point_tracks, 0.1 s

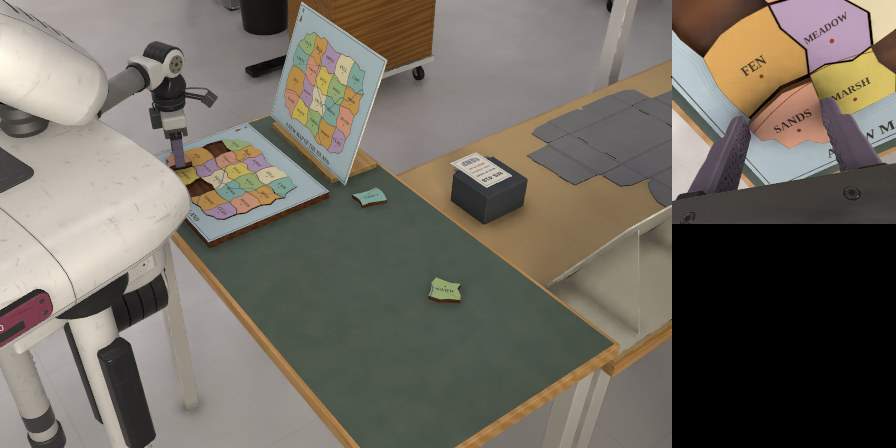R -347 -155 1693, 0 78 62, 28 59 -75, 57. Base. Camera 973, -1 -78 -62
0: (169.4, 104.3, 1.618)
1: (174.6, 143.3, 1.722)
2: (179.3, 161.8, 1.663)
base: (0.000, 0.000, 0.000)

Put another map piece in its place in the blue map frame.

0: (169.3, 104.8, 1.619)
1: (174.8, 144.9, 1.719)
2: (178.8, 161.0, 1.668)
